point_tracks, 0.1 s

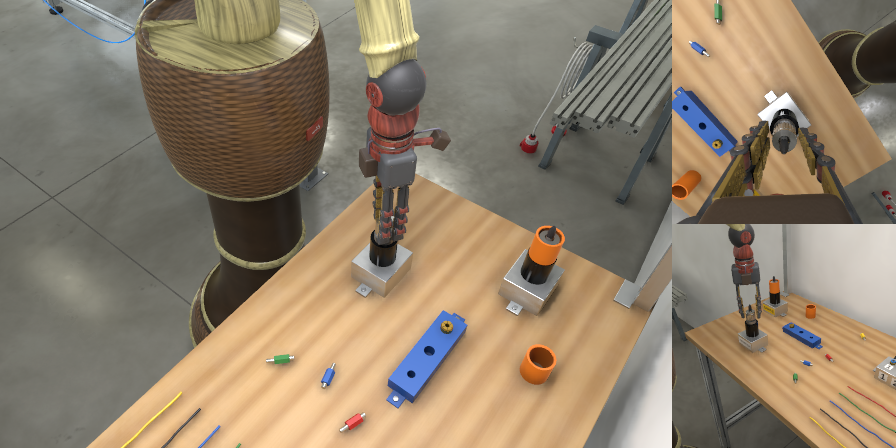R 86 -5 993, 1 68 74, -29 -70 65, 43. Base. Camera 883, 0 -67 -74
0: (388.3, 168.7, 0.904)
1: (390.6, 233.1, 0.972)
2: (378.1, 207.6, 1.013)
base: (0.000, 0.000, 0.000)

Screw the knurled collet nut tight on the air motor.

0: (388.9, 168.6, 0.904)
1: (398.0, 229.4, 0.978)
2: (370.7, 210.6, 1.008)
